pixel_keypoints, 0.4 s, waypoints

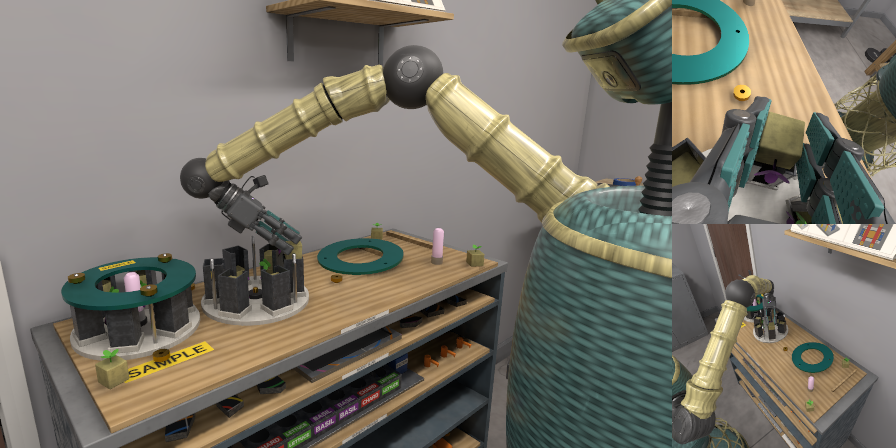R -109 34 1062, 77 57 27, 18 20 -96, 35. Base. Camera 1362, 0 -96 -28

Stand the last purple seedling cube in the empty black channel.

R405484493449522493451530500 B500500500
